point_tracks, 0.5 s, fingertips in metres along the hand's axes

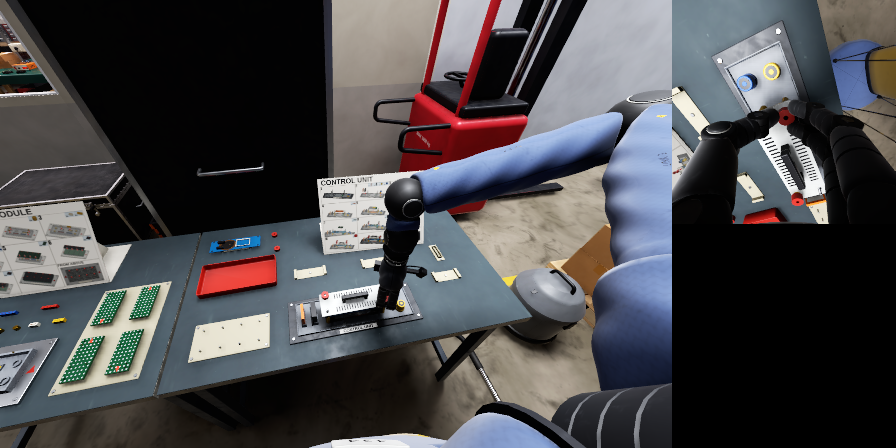R 153 219 750, 1 72 69, -26 67 -70, 10, tips 0 -18 177, 15 14 178, -15 15 178. Base. Head -12 43. Camera 776, 0 -73 -69
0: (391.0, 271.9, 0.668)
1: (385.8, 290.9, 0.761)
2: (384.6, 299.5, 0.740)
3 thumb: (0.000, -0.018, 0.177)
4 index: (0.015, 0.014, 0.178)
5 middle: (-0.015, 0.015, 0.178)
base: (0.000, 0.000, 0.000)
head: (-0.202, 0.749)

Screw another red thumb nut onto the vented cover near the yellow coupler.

0: (391.2, 272.5, 0.665)
1: (388.4, 294.9, 0.750)
2: (382.5, 297.0, 0.745)
3 thumb: (0.000, -0.004, 0.171)
4 index: (0.015, 0.006, 0.175)
5 middle: (-0.015, 0.006, 0.174)
head: (-0.204, 0.750)
